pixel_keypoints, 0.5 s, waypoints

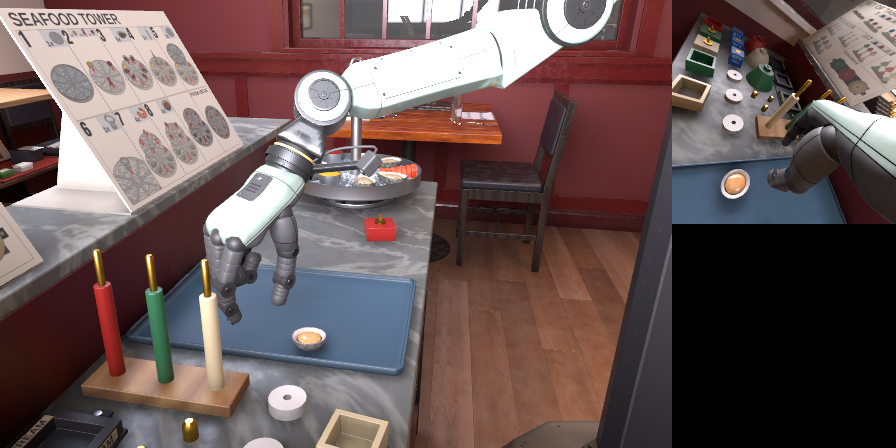R -99 96 663, -2 94 34, -72 22 -65, 29, tips 20 23 149, 20 90 150, 8 53 89, -13 48 79. Base. Camera 404, 0 -93 -36

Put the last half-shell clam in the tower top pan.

R465503526479626521452643527t500500500i500500500m500500500r500500500 B500500500
